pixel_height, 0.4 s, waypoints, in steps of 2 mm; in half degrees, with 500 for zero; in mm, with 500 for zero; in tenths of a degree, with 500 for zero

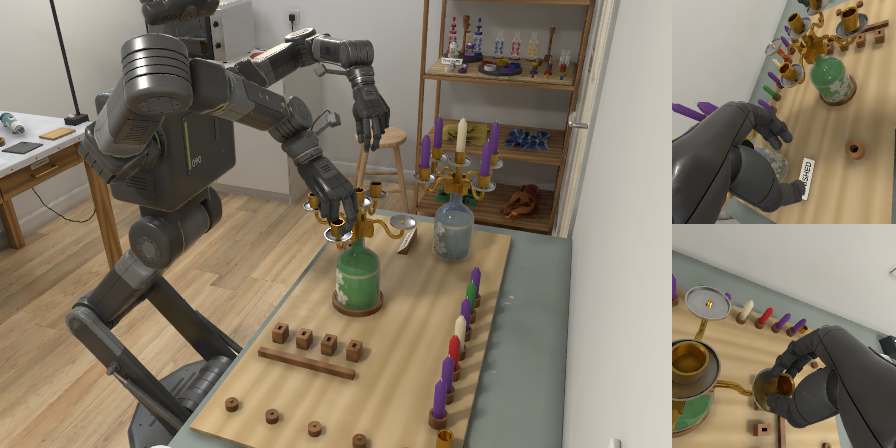R -4 543 1003, 3 100 4, 71 1 -70, 18, tips 16 29 124, 25 60 125, 6 65 125, -10 42 56, -22 41 51. L 65 514 1371, 0 100 0, -32 0 95, 45, tips 15 -16 124, 24 -76 125, 6 -77 125, -10 -40 66, -22 -39 59. Base. Camera 1571, -1 48 88, 100 2 0

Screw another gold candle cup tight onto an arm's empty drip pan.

R339222514501604505485t500516495i498492498m500491497r500499501l500500500 L365142528500500500499t500500500i500500500m500500500r500500499l501500500 B500500500
